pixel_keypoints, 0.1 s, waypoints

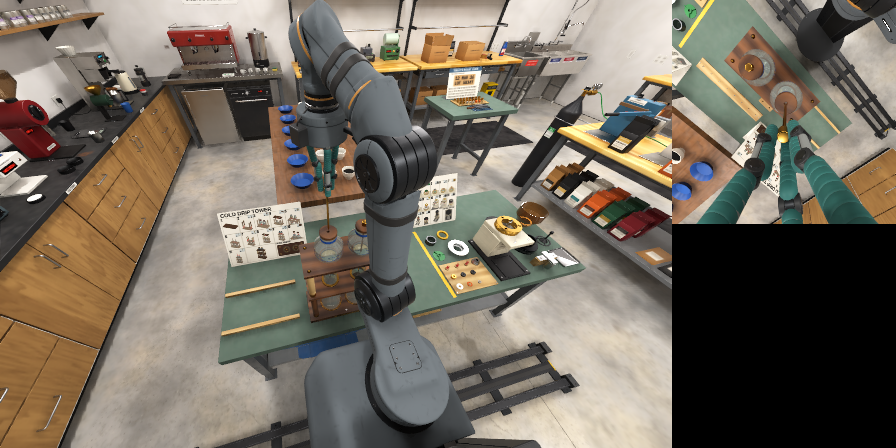R -24 -93 576, 1 66 75, 22 73 -65, 17. Base. Camera 1054, 0 -68 -73

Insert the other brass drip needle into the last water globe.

R486393525488448519491458529 B500500500
